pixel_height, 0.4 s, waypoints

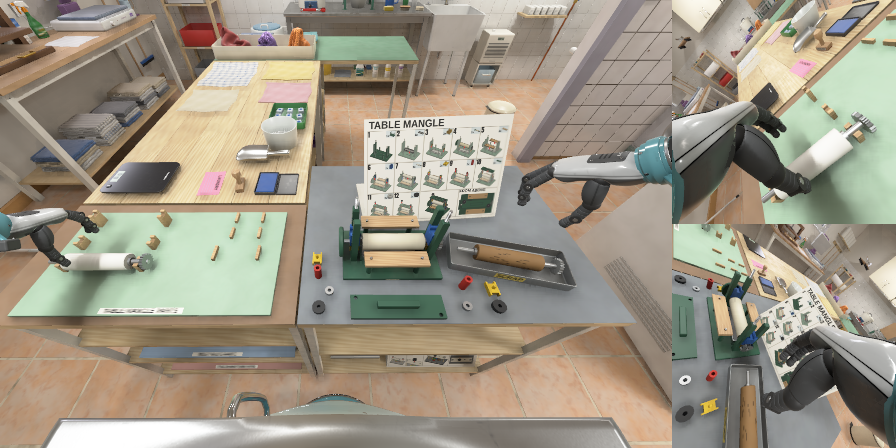R 397 342 323, 0 100 0, -64 0 77, 59, tips 15 10 125, 21 83 125, 4 84 126. L -610 480 339, 0 100 0, 0 0 -100, 80, tips 15 1 124, 21 -94 126, 4 -94 125. Base. Head 0 50. Camera 595, 0 77 64, 100 0 0

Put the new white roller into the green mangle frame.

R544208252500500500501t499500500i500501500m500500500 L079245109500500500495t500495500i500504500m500505500 B500499500 E495499
